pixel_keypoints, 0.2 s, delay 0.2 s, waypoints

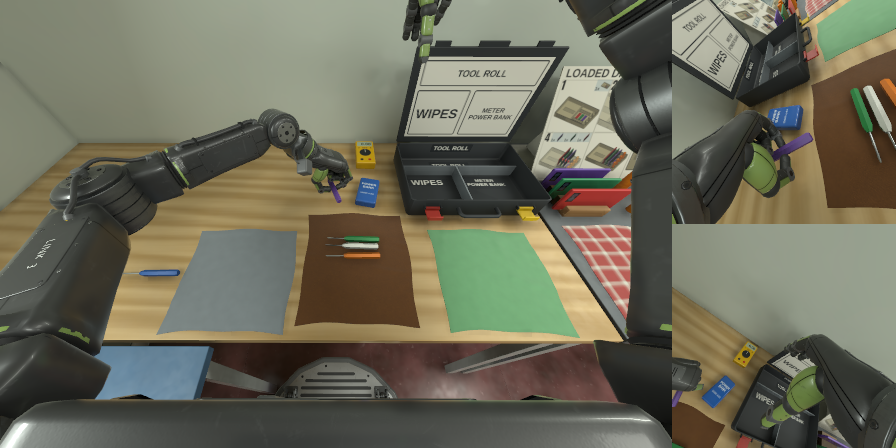R 139 -314 410, 0 61 79, 0 -79 61, 96, tips 15 -12 123, 21 106 124, 4 106 125, -13 107 122, -28 104 102. L -7 -89 634, 2 61 79, -93 31 -21, 3, tips 17 -33 106, 18 -58 107, 7 -44 64, -10 -42 57, -22 -41 52. Base. Head 0 52. Camera 503, 0 -61 -79

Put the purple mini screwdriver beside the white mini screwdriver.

R603104499586246500572214500 L500405463499464468504460469t500498498i501504499m500500500r500500500l501501500 B500500500
